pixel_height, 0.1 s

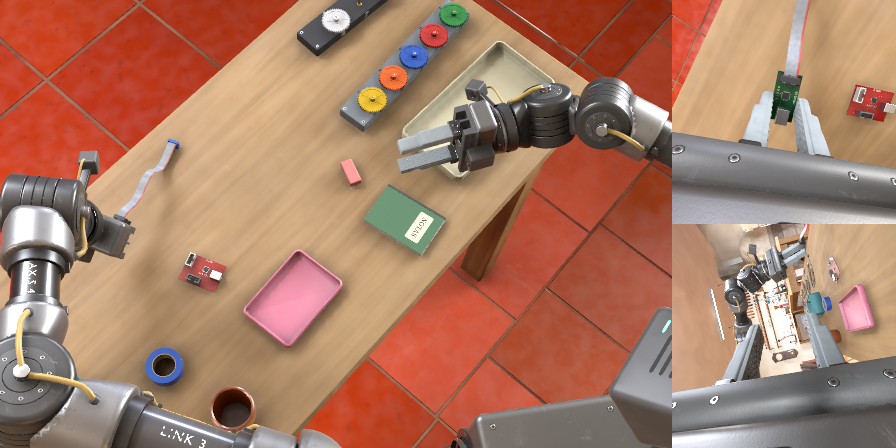R 128 1146 621, -96 8 -27, 8 100 1, 46. L -295 1247 538, 12 95 29, 93 0 -38, 24. Camera 1314, 2 91 41, 100 -2 0

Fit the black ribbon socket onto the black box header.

R406154168 L111250037500500500476
